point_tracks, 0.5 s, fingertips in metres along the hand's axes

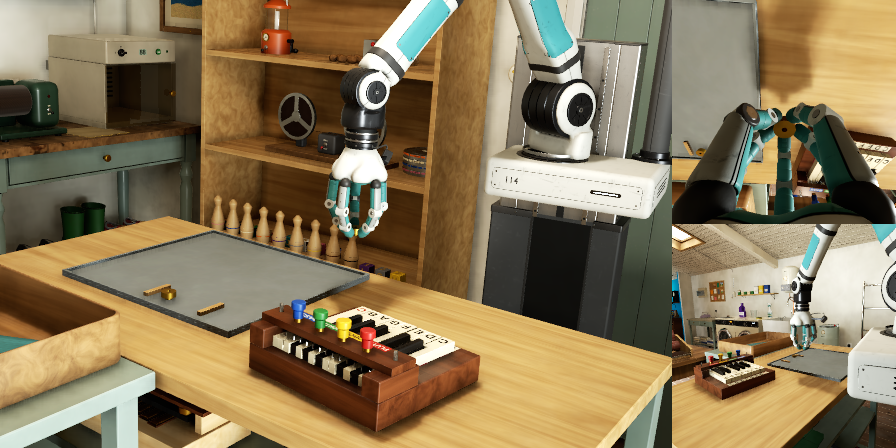R 36 5 1516, -6 96 27, 6 27 -96, 22, tips 0 -18 147, 17 -6 146, 11 16 147, -11 16 147, -17 -5 146. Base. Camera 1358, 5 -96 -26
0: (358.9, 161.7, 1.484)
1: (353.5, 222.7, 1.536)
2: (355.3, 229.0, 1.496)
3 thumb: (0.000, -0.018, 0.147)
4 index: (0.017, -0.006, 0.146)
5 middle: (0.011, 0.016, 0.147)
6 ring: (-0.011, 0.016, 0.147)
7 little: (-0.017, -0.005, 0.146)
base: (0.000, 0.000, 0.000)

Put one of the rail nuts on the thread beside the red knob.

0: (369.1, 171.7, 1.364)
1: (363.0, 238.8, 1.409)
2: (365.7, 243.5, 1.383)
3 thumb: (0.000, -0.004, 0.140)
4 index: (0.000, 0.002, 0.136)
5 middle: (0.000, 0.000, 0.136)
6 ring: (0.000, -0.001, 0.136)
7 little: (0.000, -0.001, 0.136)
